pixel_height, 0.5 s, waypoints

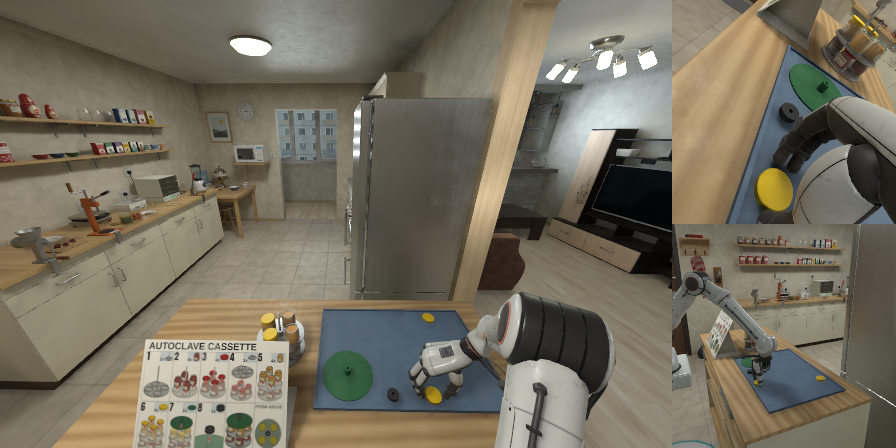R 324 789 484, 0 100 0, -99 0 17, 59, tips 21 27 177, 34 107 178, 9 107 178, -14 57 94, -30 55 84. Base. Camera 819, 0 37 93, 100 0 0

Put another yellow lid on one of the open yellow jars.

R433392025500500500475t500508500i500491500m500490500r500500500l500500500 B500500500
